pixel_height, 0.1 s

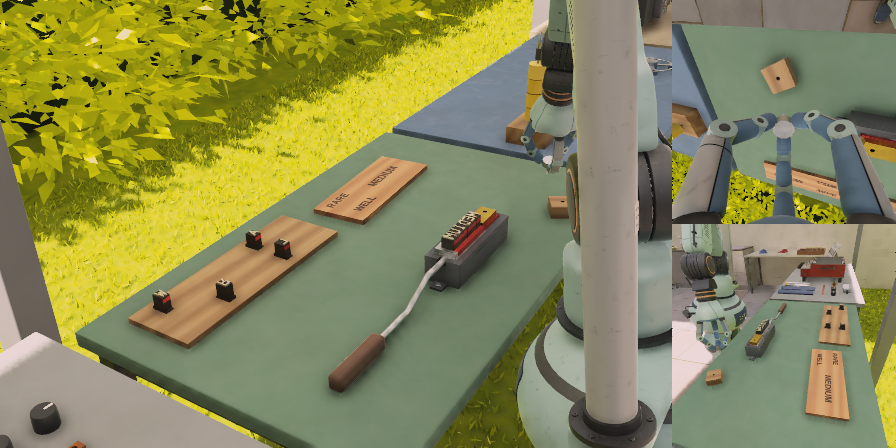R 377 616 1351, 3 95 30, -87 17 -46, 20, tips 0 -18 145, 16 9 145, -16 9 145. Base. Camera 745, -3 48 88, 100 5 0

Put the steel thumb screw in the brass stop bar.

R533158142504473494485t500509496i486493493m513493493 B500500500
